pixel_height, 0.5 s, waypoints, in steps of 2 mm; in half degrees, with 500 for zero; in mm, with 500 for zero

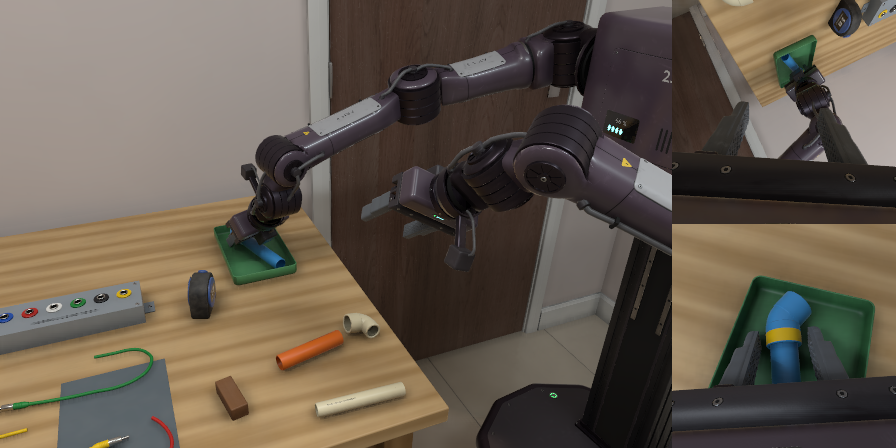R -198 584 1017, -45 70 56, 75 -4 66, 44. L 76 380 703, -52 61 60, -84 -51 -22, 65. Camera 1407, 0 48 88, 100 0 0

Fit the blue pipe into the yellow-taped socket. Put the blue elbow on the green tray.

R245212444 L389220513
